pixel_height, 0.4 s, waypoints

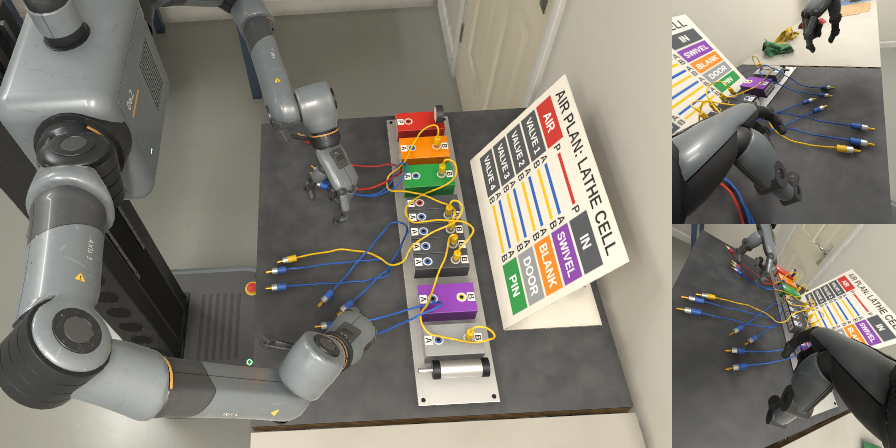R -28 1017 389, 0 100 -1, 54 1 84, 39, tips 17 9 116, 27 84 117, 6 44 75, -13 40 67. L -70 1055 711, -30 92 -23, -74 -7 67, 39, tips 17 -8 116, 27 -84 117, 6 -44 75, -13 -40 66. Base. Camera 1137, -4 84 54, 100 5 0

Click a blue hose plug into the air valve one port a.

R346347120500500500501t500499500i500500500m500500500r500500500 L322268049494494508501t500500500i500499500m500500500r500500500 B500500500
